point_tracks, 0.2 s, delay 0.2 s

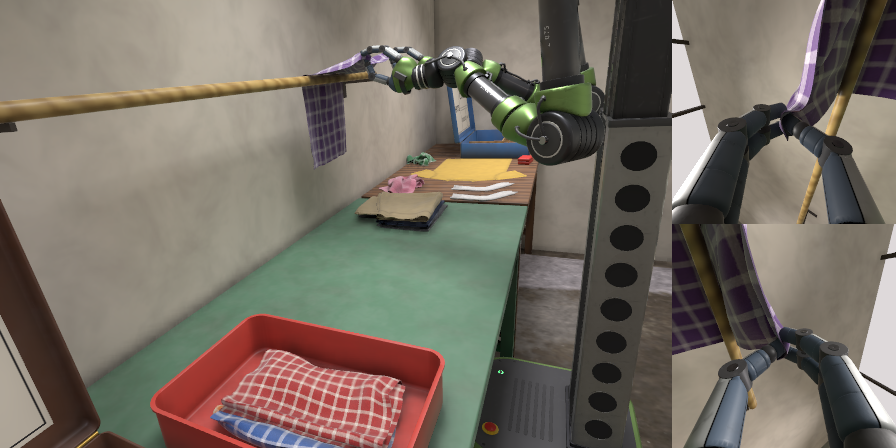R 175 -519 1276, -82 -53 22, 36 -78 -51, 0, tips 0 -3 145, 12 3 147, -12 3 146. L 82 -447 1101, -82 -52 22, -36 78 51, 0, tips 0 5 145, 12 -6 147, -12 -4 147. Base. Camera 521, -10 -94 -33
0: (425.3, 72.1, 1.249)
1: (390.2, 57.9, 1.281)
2: (393.0, 51.5, 1.271)
3: (0.000, -0.003, 0.145)
4: (0.012, 0.003, 0.147)
5: (-0.012, 0.003, 0.146)
10: (404.6, 75.4, 1.075)
11: (364.4, 58.9, 1.106)
12: (367.4, 51.5, 1.096)
13: (0.000, 0.005, 0.145)
14: (0.012, -0.006, 0.147)
15: (-0.012, -0.004, 0.147)
base: (0.000, 0.000, 0.000)

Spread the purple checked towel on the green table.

0: (421.4, 72.7, 1.217)
1: (385.6, 57.7, 1.248)
2: (388.5, 51.1, 1.237)
3: (0.000, 0.027, 0.123)
4: (0.012, -0.022, 0.132)
5: (-0.012, -0.021, 0.132)
10: (399.7, 76.1, 1.041)
11: (358.4, 59.0, 1.072)
12: (361.4, 51.4, 1.062)
13: (0.000, -0.025, 0.125)
14: (0.012, 0.021, 0.133)
15: (-0.012, 0.020, 0.132)
